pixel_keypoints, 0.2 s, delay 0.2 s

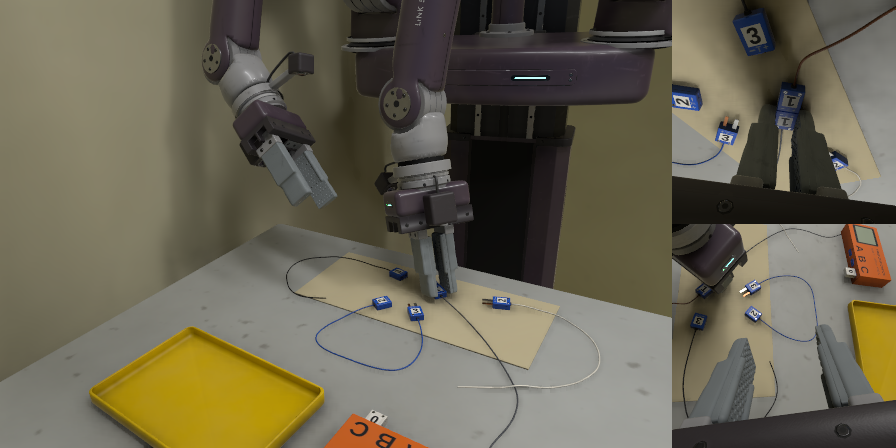R -30 -37 630, 50 81 -30, -49 -3 -87, 50. L 127 75 642, 16 98 9, 96 -18 24, 15. Camera 356, -6 -91 -41

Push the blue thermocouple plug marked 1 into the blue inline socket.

R430344500489456500459450500 L587446499608585496594590502
